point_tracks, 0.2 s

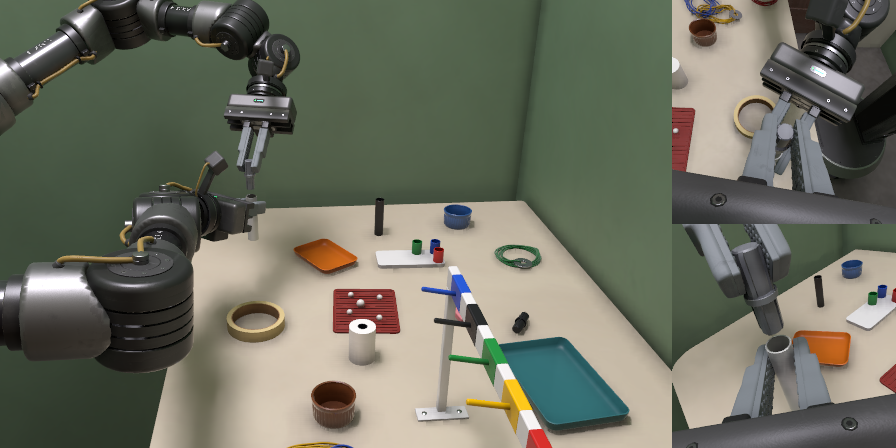R -141 -31 1126, 49 -11 87, 86 22 -46, 17. L -142 -99 1091, -16 90 -40, -98 -9 18, 13. Base. Camera 619, 1 -90 -43
0: (205.1, 211.4, 1.022)
1: (243.0, 202.6, 1.134)
2: (260.8, 207.3, 1.117)
10: (262.9, 101.4, 1.138)
11: (238.6, 161.6, 1.094)
12: (258.0, 163.1, 1.088)
base: (0.000, 0.000, 0.000)

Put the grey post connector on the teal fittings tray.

0: (205.2, 210.7, 1.022)
1: (247.2, 203.3, 1.130)
2: (256.7, 205.8, 1.121)
10: (263.1, 99.7, 1.137)
11: (242.5, 160.1, 1.091)
12: (254.1, 161.0, 1.087)
